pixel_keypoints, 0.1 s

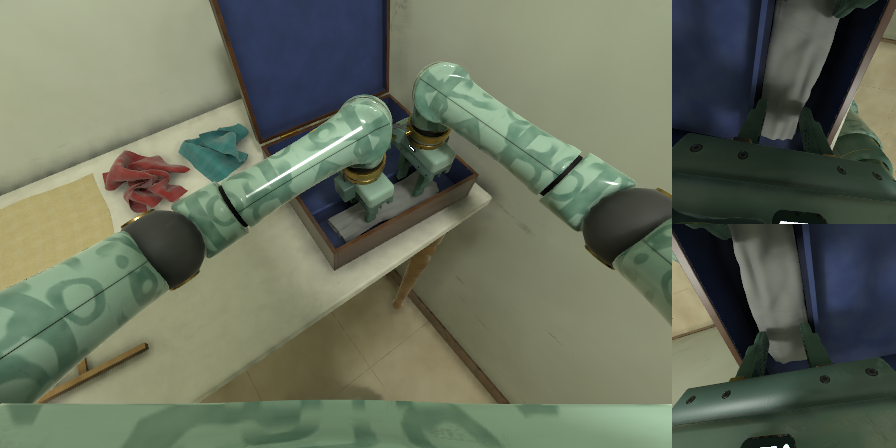R 149 -85 648, -1 51 86, -52 -74 43, 42. L 51 -34 617, 7 44 89, 52 75 -41, 42. Base. Head 0 58. Camera 566, 0 -53 -85

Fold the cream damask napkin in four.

R592349455585437462566405463 L526397454535477461518441463 B500500500
